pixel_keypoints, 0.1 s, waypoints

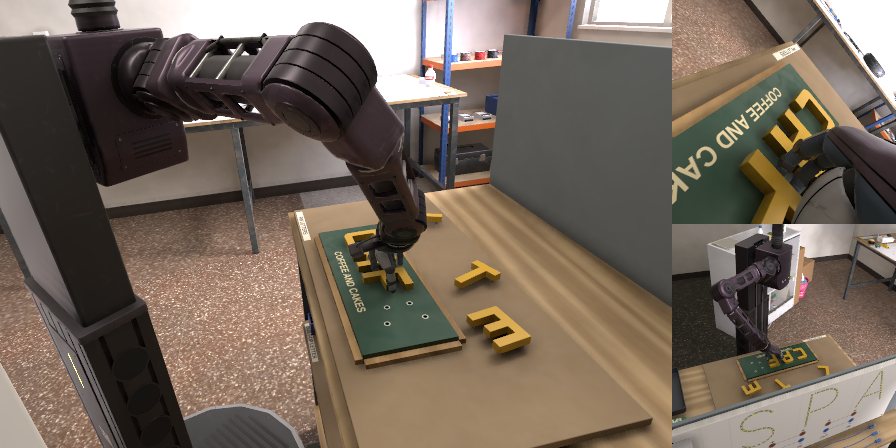R 91 96 788, 17 86 47, -23 -43 87, 41, tips 13 8 104, 22 62 105, 3 62 105, -11 62 102, -23 58 92. Base. Camera 1341, -7 -89 -45

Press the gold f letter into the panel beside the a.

R542489499553585505545565489t506555474i495472490m501483495r500494499l500501500 B500500500
